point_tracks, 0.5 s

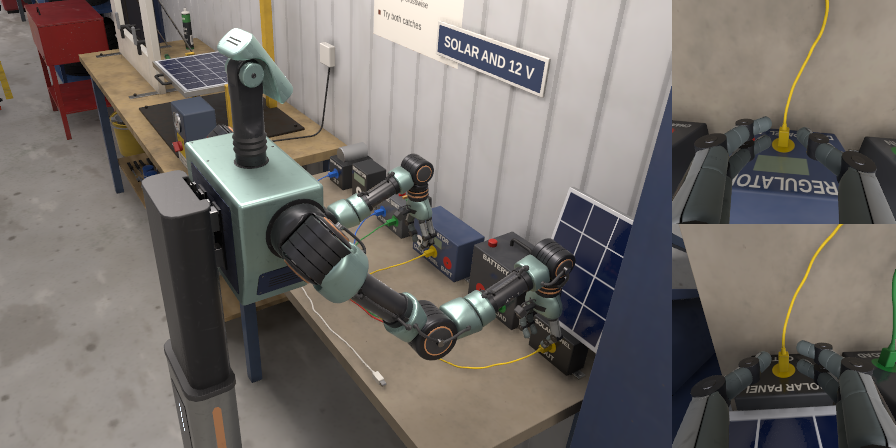R 475 264 1480, 5 81 59, -52 -48 71, 27, tips 0 -23 145, 12 22 147, -12 22 147. L 244 49 1830, 10 85 52, -50 -41 76, 27, tips 0 23 146, 12 -21 147, -12 -22 147. Base. Camera 1964, -1 -85 -52
0: (543.9, 297.7, 1.410)
1: (544.2, 341.5, 1.463)
2: (529.2, 329.3, 1.497)
3: (0.000, -0.023, 0.145)
4: (0.012, 0.022, 0.147)
5: (-0.012, 0.022, 0.147)
10: (417.5, 204.3, 1.767)
11: (413.9, 236.4, 1.848)
12: (423.7, 243.4, 1.812)
13: (0.000, 0.023, 0.146)
14: (0.012, -0.021, 0.147)
15: (-0.012, -0.022, 0.147)
base: (0.000, 0.000, 0.000)

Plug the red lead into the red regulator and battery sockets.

0: (539.2, 298.0, 1.404)
1: (540.4, 342.2, 1.457)
2: (525.5, 330.0, 1.491)
3: (0.000, -0.022, 0.145)
5: (-0.012, 0.022, 0.146)
10: (414.7, 204.9, 1.759)
11: (410.9, 236.5, 1.841)
12: (420.5, 243.9, 1.806)
14: (0.012, -0.022, 0.147)
